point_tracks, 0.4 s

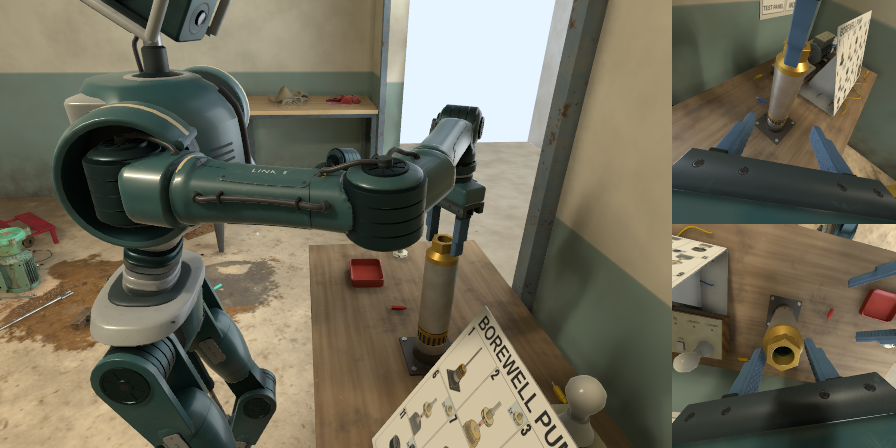R 194 31 782, -1 90 44, -49 -39 78, 55. L 118 28 888, 49 79 -37, -81 25 -53, 75. Base. Camera 633, 1 -90 -44
0: (451.5, 177.2, 0.729)
1: (457.8, 249.3, 0.752)
2: (429.4, 231.9, 0.811)
10: (362.7, 191.6, 0.933)
11: (375.1, 242.9, 0.863)
12: (409.4, 230.4, 0.914)
base: (0.000, 0.000, 0.000)

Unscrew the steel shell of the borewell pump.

0: (451.0, 176.9, 0.731)
1: (439.5, 249.5, 0.751)
2: (445.9, 231.4, 0.814)
10: (362.6, 191.5, 0.933)
11: (375.0, 242.8, 0.863)
12: (409.3, 230.4, 0.914)
